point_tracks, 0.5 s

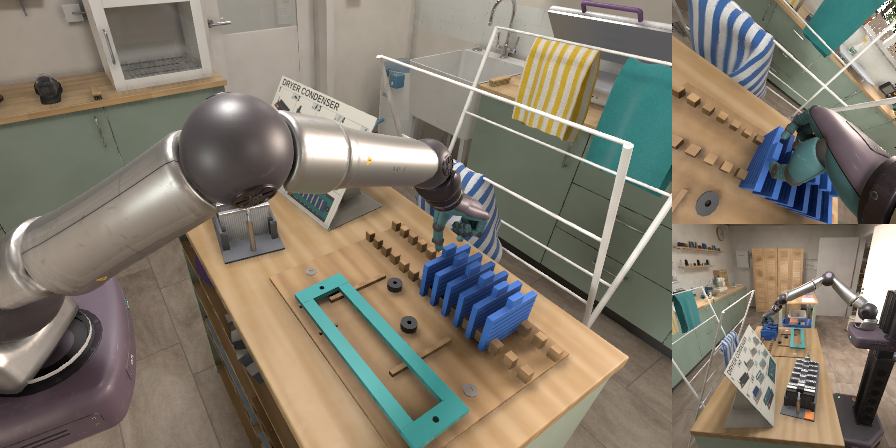R 227 32 819, 0 81 59, 85 -31 43, 25, tips 15 19 124, 15 74 125, 6 43 74, -10 41 66, -21 39 59. Base. Camera 639, 0 -81 -59
0: (460.9, 187.1, 0.748)
1: (441.4, 243.0, 0.809)
2: (458.1, 235.6, 0.828)
3: (0.015, 0.019, 0.124)
4: (0.015, 0.074, 0.125)
5: (0.006, 0.043, 0.074)
6: (-0.010, 0.041, 0.066)
7: (-0.021, 0.039, 0.059)
base: (0.000, 0.000, 0.000)

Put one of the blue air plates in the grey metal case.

0: (458.7, 197.1, 0.760)
1: (441.8, 250.5, 0.824)
2: (453.9, 245.0, 0.838)
3: (0.015, 0.027, 0.124)
4: (0.015, 0.065, 0.125)
